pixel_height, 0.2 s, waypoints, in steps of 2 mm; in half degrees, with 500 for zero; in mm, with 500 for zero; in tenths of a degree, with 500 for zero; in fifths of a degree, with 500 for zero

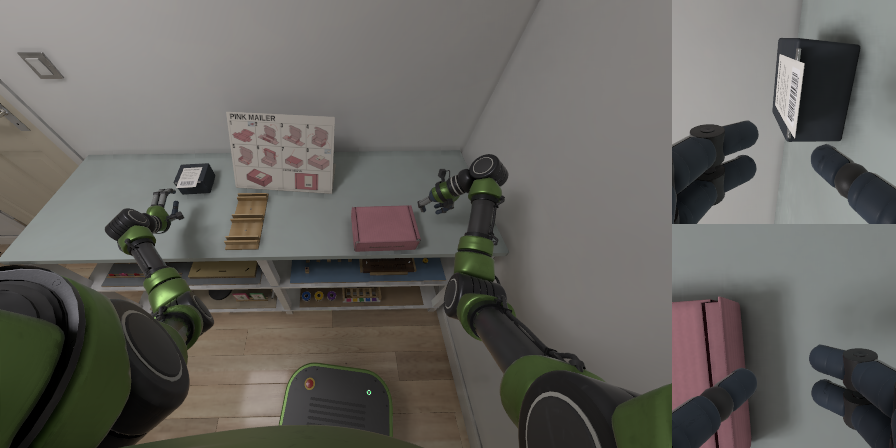R 335 674 546, -2 97 24, 100 0 6, 31, tips 0 -25 146, 12 23 147, -12 24 147. L -596 678 597, -8 21 97, 2 98 -21, 32, tips 0 25 145, 12 -24 147, -12 -24 147. Base. Head 7 54. Camera 1586, 0 81 58, 100 0 0

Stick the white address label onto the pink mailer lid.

R430208456500500500499t500500500i500500500m500500500 L176194448500500500501t500500500i500500500m500500500 B500500500 E499500
